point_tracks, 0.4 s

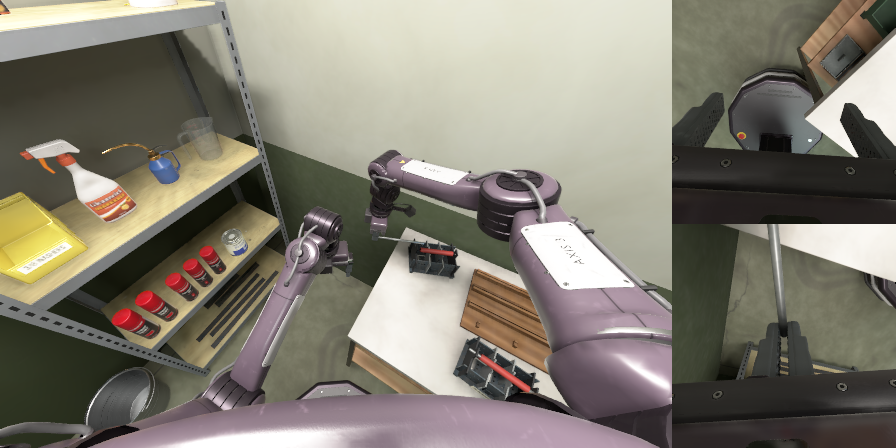R 137 41 782, 0 66 75, -18 74 -65, 6. L -27 139 633, 0 65 76, 100 -5 4, 110. Base. Camera 1453, 0 -65 -76
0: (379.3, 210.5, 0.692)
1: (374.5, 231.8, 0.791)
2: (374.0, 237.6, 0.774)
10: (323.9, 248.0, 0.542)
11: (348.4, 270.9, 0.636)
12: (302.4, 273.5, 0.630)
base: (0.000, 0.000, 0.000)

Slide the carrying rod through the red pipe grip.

0: (370.9, 218.2, 0.742)
1: (367.4, 237.7, 0.839)
2: (367.0, 242.0, 0.826)
10: (323.7, 247.9, 0.542)
11: (348.2, 270.9, 0.635)
12: (302.2, 273.5, 0.630)
